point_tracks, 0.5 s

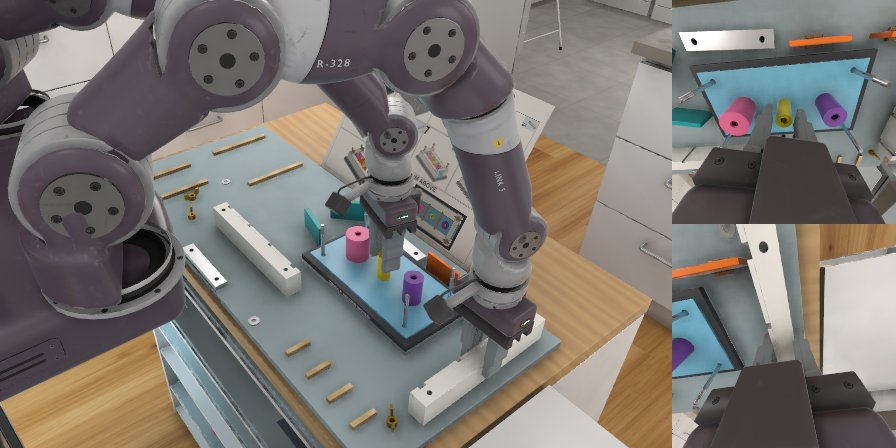R 197 181 816, 0 80 60, 61 48 -63, 27. L 76 49 942, 0 80 60, 37 56 -74, 32. Base. Camera 687, 0 -80 -61
0: (494.4, 292.1, 0.744)
1: (467.0, 345.9, 0.831)
2: (493.8, 367.6, 0.802)
10: (387.6, 190.6, 0.870)
11: (391.2, 264.6, 0.923)
12: (376.9, 244.7, 0.961)
base: (0.000, 0.000, 0.000)

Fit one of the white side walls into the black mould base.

0: (500.4, 237.9, 0.702)
1: (473.0, 302.9, 0.786)
2: (497.3, 319.1, 0.763)
10: (375.7, 148.0, 0.834)
11: (379.3, 229.5, 0.883)
12: (366.8, 206.6, 0.929)
